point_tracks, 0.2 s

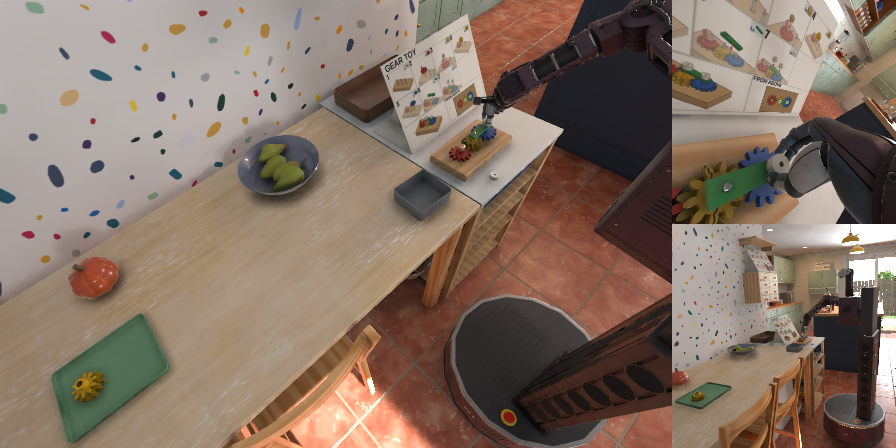R 480 -329 1053, 11 58 80, 18 -81 56, 20, tips 14 24 104, 20 56 105, 5 56 104, -8 34 53, -17 33 47. Base. Camera 809, -11 -58 -81
0: (496.8, 84.6, 0.956)
1: (486.7, 123.3, 1.041)
2: (485.7, 115.4, 1.064)
3: (0.014, 0.024, 0.104)
4: (0.020, 0.056, 0.105)
5: (0.005, 0.056, 0.104)
6: (-0.008, 0.034, 0.053)
7: (-0.017, 0.033, 0.047)
base: (0.000, 0.000, 0.000)

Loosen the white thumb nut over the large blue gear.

0: (497.1, 84.1, 0.956)
1: (488.7, 121.1, 1.046)
2: (484.1, 116.8, 1.060)
3: (0.014, 0.040, 0.099)
4: (0.019, 0.049, 0.103)
5: (0.005, 0.050, 0.102)
6: (-0.008, 0.034, 0.051)
7: (-0.017, 0.034, 0.046)
